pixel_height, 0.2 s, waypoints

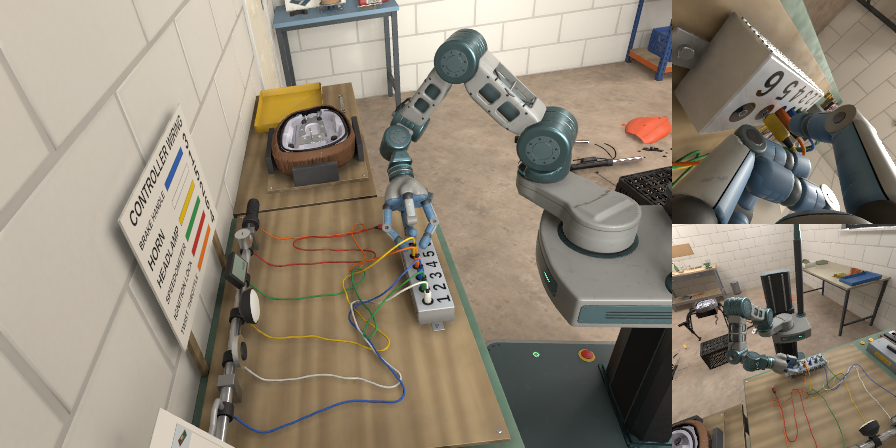R 89 712 842, 5 53 -85, 3 -85 -53, 0, tips 0 19 132, 20 0 157, 0 -19 97, -20 0 158. Base. Camera 790, -7 60 80, 99 12 0

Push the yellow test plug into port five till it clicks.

R412240086500500500500t500506494i500500500m500496500r500500500 B500500500
